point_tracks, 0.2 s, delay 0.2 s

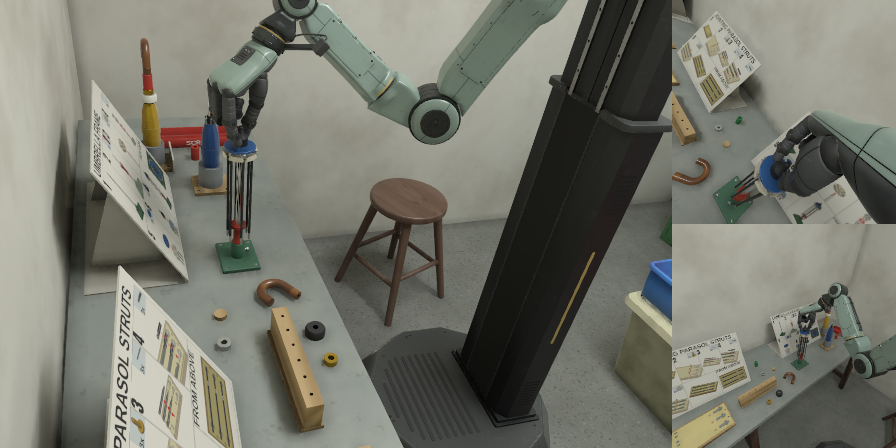R -179 -167 1049, -11 83 54, -74 29 -61, 4, tips 7 39 149, 32 70 151, 9 54 84, -13 51 75. Base. Camera 757, 12 -82 -55
0: (240.4, 70.4, 0.984)
1: (244.2, 132.3, 1.056)
2: (233.5, 134.8, 1.042)
3: (0.007, 0.039, 0.149)
4: (0.032, 0.070, 0.151)
5: (0.009, 0.054, 0.084)
6: (-0.013, 0.051, 0.075)
base: (0.000, 0.000, 0.000)

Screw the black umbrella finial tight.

0: (240.6, 70.4, 0.984)
1: (243.6, 132.4, 1.055)
2: (234.5, 134.5, 1.043)
3: (0.023, 0.049, 0.145)
4: (0.023, 0.062, 0.147)
5: (0.009, 0.054, 0.083)
6: (-0.013, 0.051, 0.074)
